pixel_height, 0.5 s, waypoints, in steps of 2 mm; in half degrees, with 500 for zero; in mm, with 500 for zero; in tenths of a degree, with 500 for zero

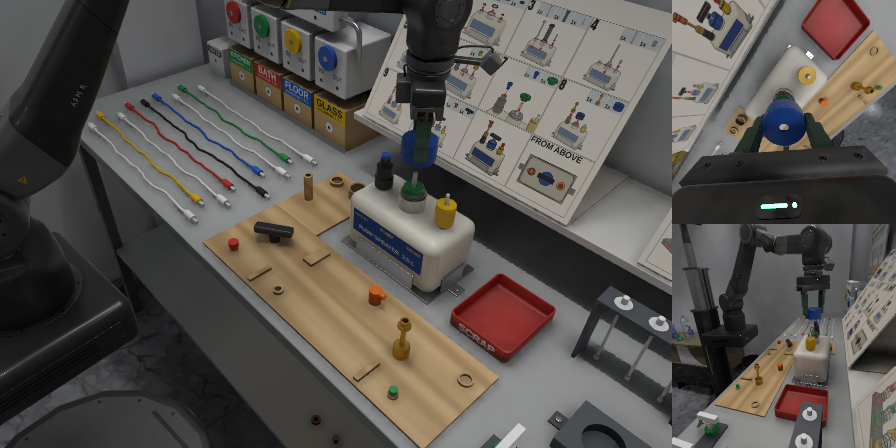R 140 483 773, 0 100 0, -8 0 -100, 57. Base. Camera 1510, 1 65 76, 100 -1 0

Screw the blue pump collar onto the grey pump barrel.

R417158499500500500494 B500500500
